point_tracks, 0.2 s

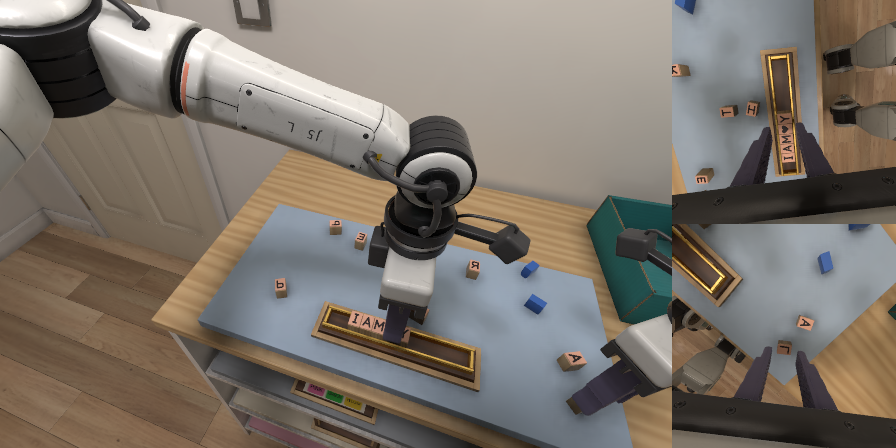R 327 210 405, 0 71 70, 96 -20 20, 38. L 83 131 462, 0 71 71, -28 68 -68, 38. Base. Camera 512, 0 -71 -71
0: (672.0, 351.9, 0.321)
1: (582.6, 401.7, 0.400)
2: (620.5, 387.5, 0.411)
10: (407.6, 263.7, 0.377)
11: (391.3, 336.1, 0.442)
12: (397.7, 299.8, 0.481)
base: (0.000, 0.000, 0.000)

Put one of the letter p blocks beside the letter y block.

0: (671.6, 351.5, 0.321)
1: (582.3, 401.4, 0.400)
2: (620.3, 387.2, 0.411)
10: (364.7, 246.3, 0.391)
11: (357.4, 319.4, 0.455)
12: (361.9, 284.5, 0.496)
